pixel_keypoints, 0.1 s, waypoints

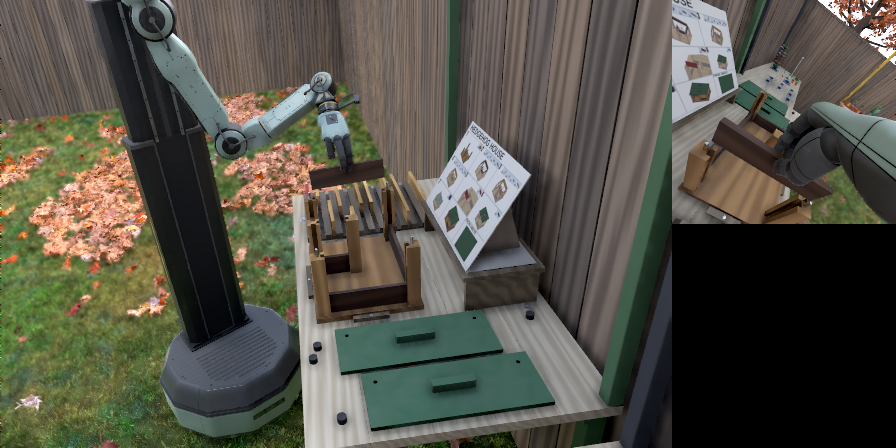R 29 -185 1573, 17 92 36, 7 35 -93, 6, tips 19 43 149, 30 68 150, 9 68 149, -13 51 67. Base. Camera 897, -9 -87 -49

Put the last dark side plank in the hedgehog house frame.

R503361506509417503509419509t504530487i497484493m498486493r500500500 B500500500
